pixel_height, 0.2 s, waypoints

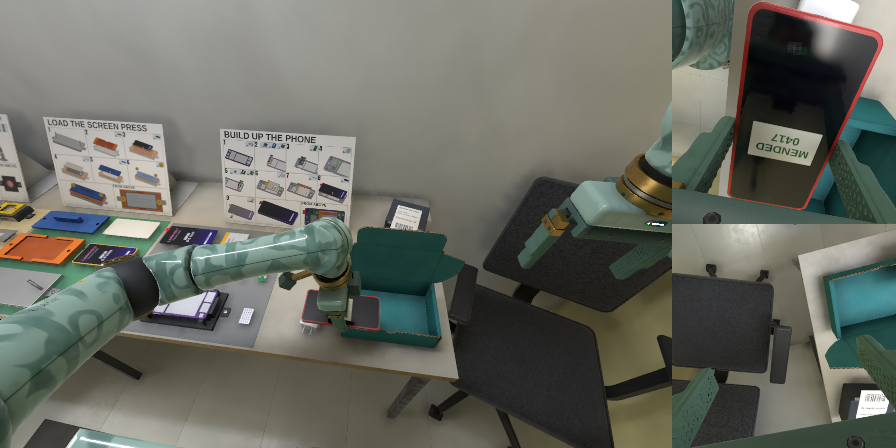R 325 297 213, 0 100 4, -99 0 14, 110. L 17 527 264, 17 98 -2, 13 -1 99, 75. Base. Camera 649, 0 72 70, 100 0 0

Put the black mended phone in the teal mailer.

R573262352 L353306120500500500494 B500500500
